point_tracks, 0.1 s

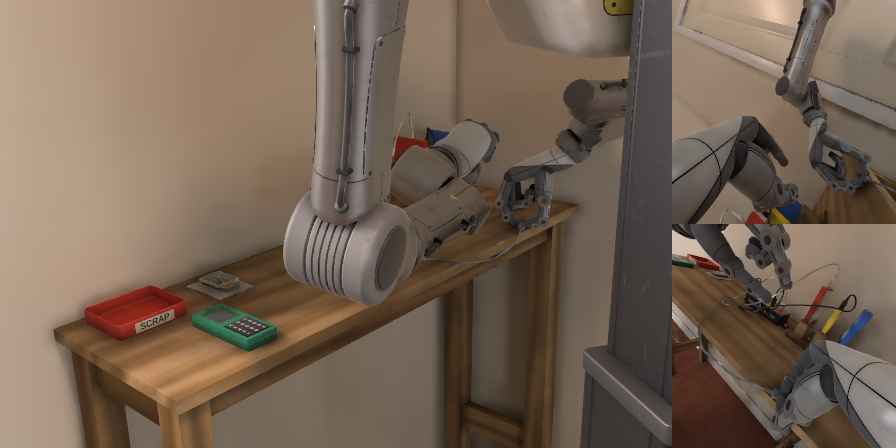R 325 3 1366, -10 98 15, -91 -15 39, 0, tips 18 38 122, 19 61 123, 7 47 70, -11 45 62. L 235 -92 1280, 23 25 94, -55 83 -9, 15, tips 15 -28 134, 17 -73 135, 7 -47 80, -11 -43 72. Base. Camera 449, -4 -95 -31
0: (530.0, 156.5, 1.348)
1: (526.5, 225.8, 1.362)
2: (515.1, 224.0, 1.370)
3: (0.018, 0.038, 0.122)
4: (0.019, 0.061, 0.123)
5: (0.007, 0.047, 0.070)
6: (-0.011, 0.045, 0.062)
10: (473.8, 141.1, 1.167)
11: (472.4, 175.5, 1.278)
12: (484.0, 157.9, 1.281)
13: (0.015, -0.028, 0.134)
14: (0.017, -0.073, 0.135)
15: (0.007, -0.047, 0.080)
16: (-0.011, -0.043, 0.072)
base: (0.000, 0.000, 0.000)

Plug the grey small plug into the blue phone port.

0: (529.9, 154.9, 1.347)
1: (526.3, 224.2, 1.362)
2: (514.9, 222.5, 1.370)
3: (0.018, 0.043, 0.121)
4: (0.019, 0.058, 0.122)
5: (0.007, 0.048, 0.068)
6: (-0.011, 0.046, 0.061)
10: (474.0, 141.0, 1.167)
11: (472.6, 175.4, 1.278)
12: (484.1, 157.9, 1.281)
13: (0.015, -0.028, 0.135)
15: (0.007, -0.047, 0.081)
